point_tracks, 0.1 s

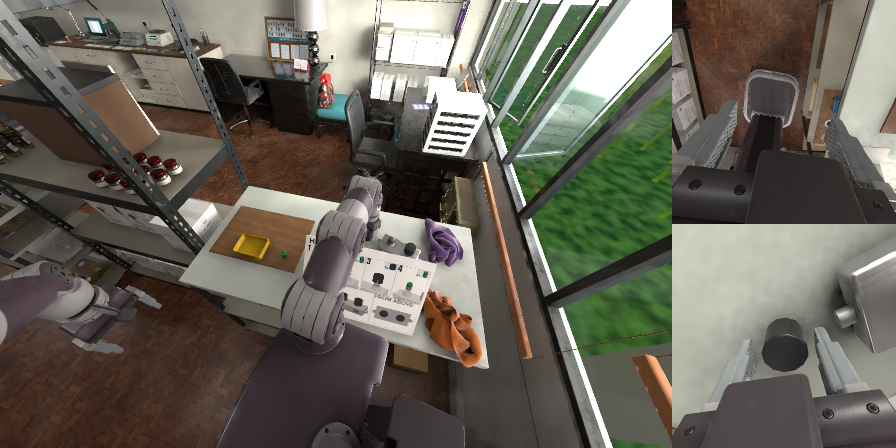R 143 44 1037, 0 62 78, 63 61 -48, 62. L -473 237 527, 0 62 78, 36 -73 58, 94. Base. Head -69 52. Camera 874, 0 -62 -79
0: (369.0, 215.9, 0.943)
1: (359.9, 227.2, 1.057)
2: (372.2, 238.3, 1.017)
10: (90.5, 307.2, 0.433)
11: (154.3, 301.2, 0.560)
12: (111.5, 349.4, 0.494)
base: (0.000, 0.000, 0.000)
head: (-1.202, 0.901)

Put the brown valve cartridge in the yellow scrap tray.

0: (370.7, 209.8, 0.911)
1: (360.7, 222.4, 1.024)
2: (374.2, 233.1, 0.987)
10: (90.3, 307.4, 0.433)
11: (154.2, 301.3, 0.560)
12: (111.4, 349.6, 0.494)
head: (-1.199, 0.900)
